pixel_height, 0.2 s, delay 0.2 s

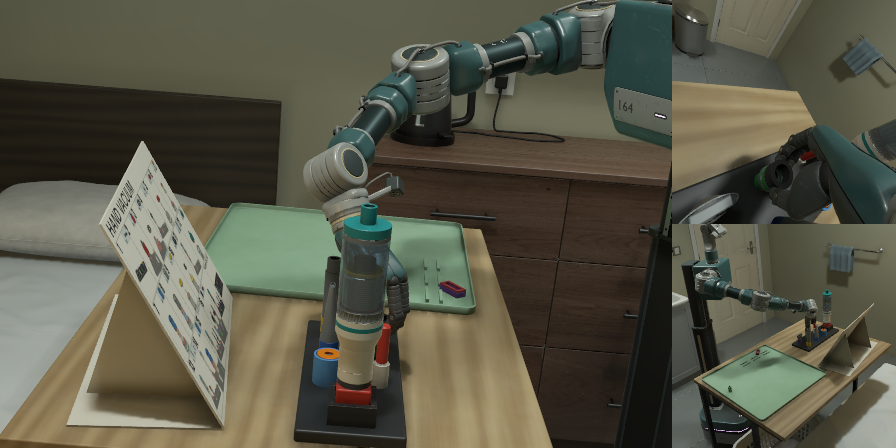R 98 538 1233, -1 100 1, 61 1 -79, 26, tips 14 25 124, 25 67 125, 7 65 125, -10 43 56, -22 42 50. Base. Camera 615, 2 31 95, 100 -7 0

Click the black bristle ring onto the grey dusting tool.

R376331061500500500485t505536485i496481493m498482492r500500500l500500500 B500500500
